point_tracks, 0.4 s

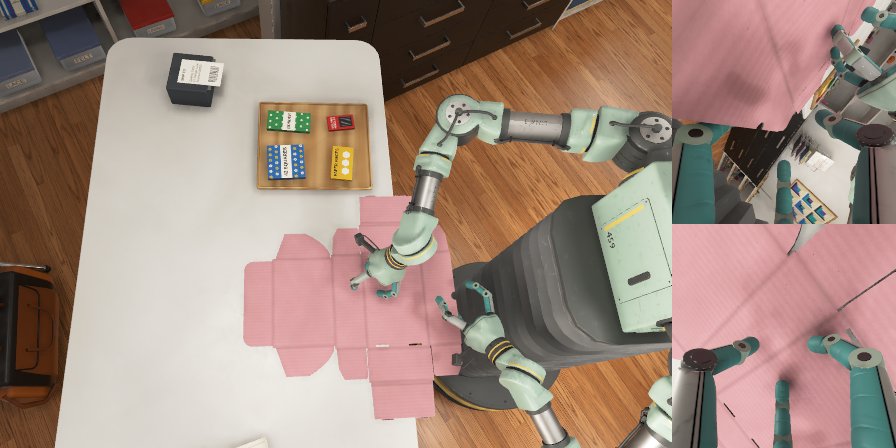R 81 143 1260, -36 44 82, 85 -21 48, 63, tips 0 -40 147, 35 18 145, -35 18 145. L 290 184 1227, -43 -58 69, -84 -2 -54, 82, tips 0 48 147, 44 -25 147, -41 -24 147. Base. Camera 2100, 8 -36 -93
0: (389.0, 262.3, 1.161)
1: (353.8, 285.1, 1.240)
2: (381.1, 276.1, 1.280)
3: (0.000, -0.040, 0.147)
4: (0.035, 0.018, 0.145)
5: (-0.035, 0.018, 0.145)
10: (486.0, 335.2, 1.145)
11: (439.1, 300.3, 1.200)
12: (469.1, 297.6, 1.255)
13: (0.000, 0.048, 0.147)
14: (0.044, -0.025, 0.147)
15: (-0.041, -0.024, 0.147)
base: (0.000, 0.000, 0.000)

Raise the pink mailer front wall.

0: (387.4, 263.9, 1.176)
1: (352.0, 286.4, 1.253)
2: (379.9, 277.3, 1.295)
3: (0.000, -0.040, 0.146)
4: (0.034, 0.022, 0.148)
5: (-0.034, 0.023, 0.148)
10: (479.9, 331.3, 1.100)
11: (436.6, 293.7, 1.168)
12: (464.9, 295.1, 1.211)
14: (0.040, -0.023, 0.147)
15: (-0.042, -0.024, 0.147)
